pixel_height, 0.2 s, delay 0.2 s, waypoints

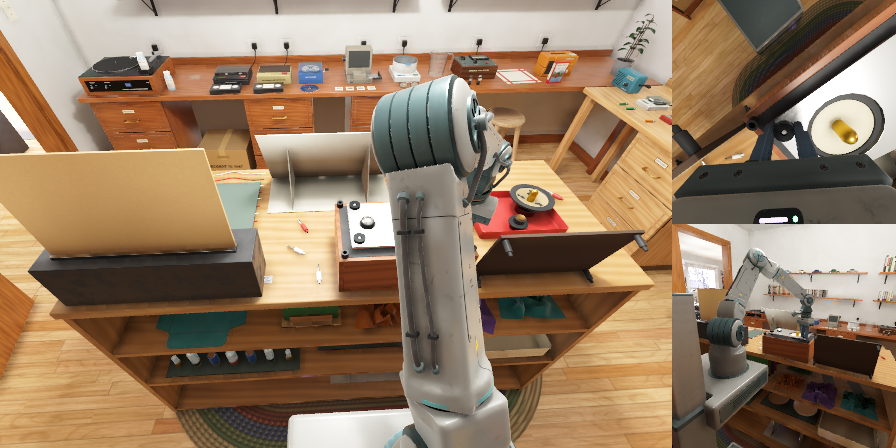R 293 571 539, 0 100 1, -88 0 48, 28. Base. Head -3 45. Camera 735, 0 71 71, 100 0 0

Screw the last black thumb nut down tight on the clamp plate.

R455233163500500500514 B500500500 E501500
